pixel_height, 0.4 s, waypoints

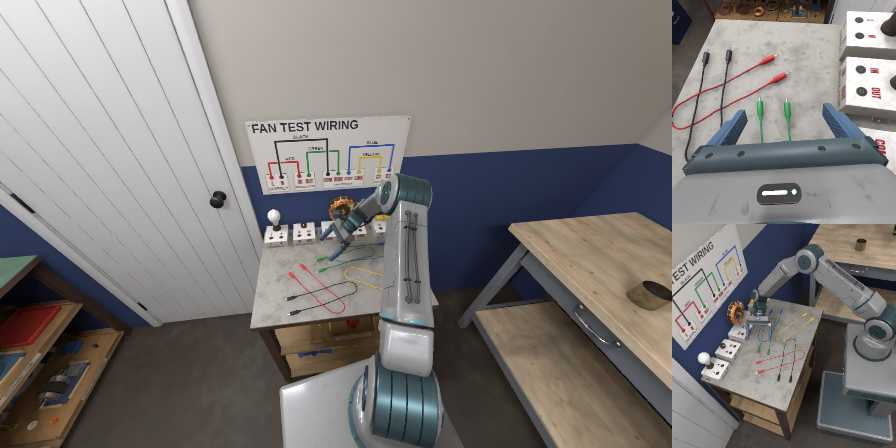R -38 697 626, -67 70 -26, -35 1 94, 110. Base. Head -16 42. Camera 771, 0 67 74, 100 0 0

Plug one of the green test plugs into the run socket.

R324248069500500500466 B500500500 E500499
